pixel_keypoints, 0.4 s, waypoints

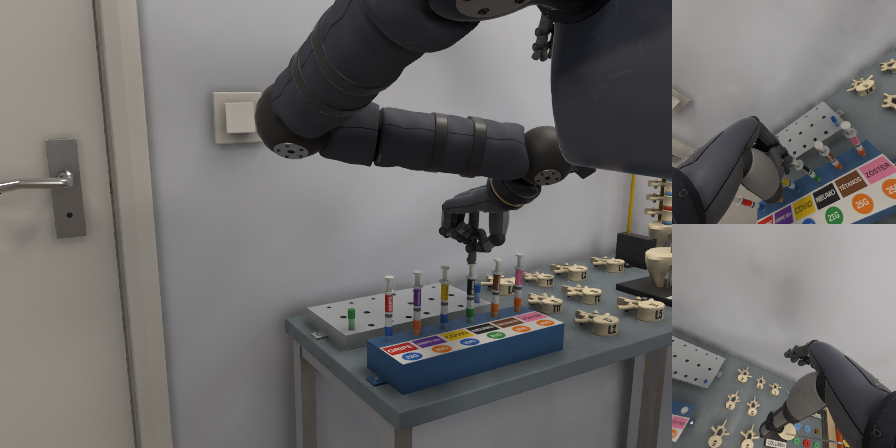R 375 -289 983, 1 98 21, -31 -20 93, 96, tips 15 -12 123, 21 106 124, 4 106 125, -13 107 122, -28 104 102. L 207 49 901, -9 91 41, 45 40 -80, 0, tips 21 -44 80, 17 -47 124, 6 -43 75, -10 -40 66, -22 -38 60. Camera 367, -2 -98 -21

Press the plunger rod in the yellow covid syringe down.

R727134501 L634419485623536485616528485t500500500i500500500m500500500r500500500l500500500
